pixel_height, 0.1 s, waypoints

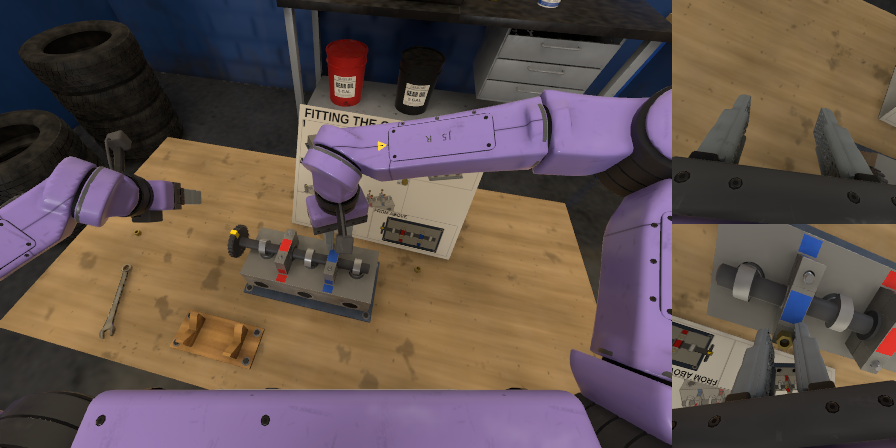R 2 455 270, 0 100 0, -96 0 -29, 22. L -330 433 360, 0 79 62, 100 0 0, 61. Base. Head 0 56. Camera 610, 0 83 56, 100 0 0

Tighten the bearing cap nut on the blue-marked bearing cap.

R336238154500512500500 L178196176500501500500 B500500500 E504499
